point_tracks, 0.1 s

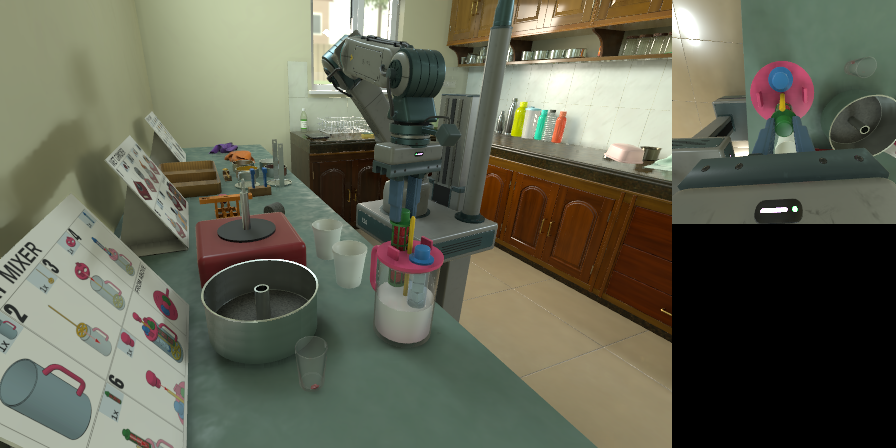R 118 -20 616, -2 93 36, -86 17 -48, 24. Base. Camera 447, 1 -93 -38
0: (408.6, 142.4, 0.573)
1: (411.6, 209.7, 0.627)
2: (392.2, 213.7, 0.606)
base: (0.000, 0.000, 0.000)

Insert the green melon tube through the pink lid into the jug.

0: (406.8, 161.0, 0.585)
1: (407.9, 226.0, 0.637)
2: (393.1, 229.4, 0.620)
